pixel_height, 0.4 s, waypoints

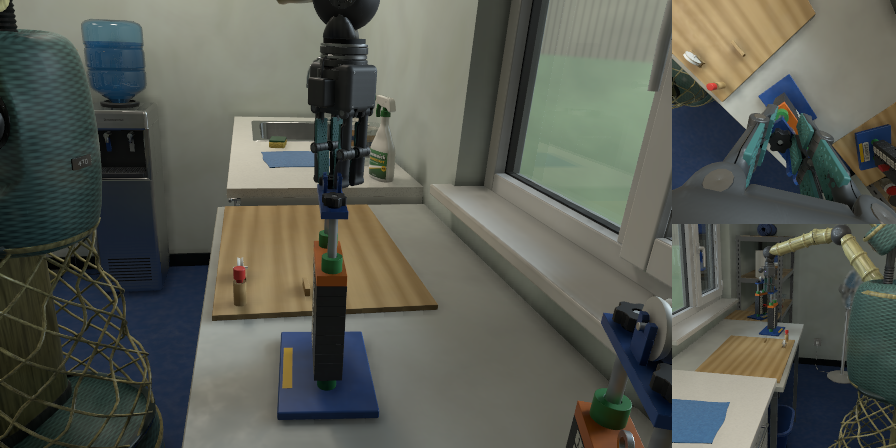R 12 182 705, 0 100 0, 68 0 -73, 28. Base. Camera 494, 1 35 94, 100 -4 0

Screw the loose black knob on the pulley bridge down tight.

R333168314499440500515 B500500500
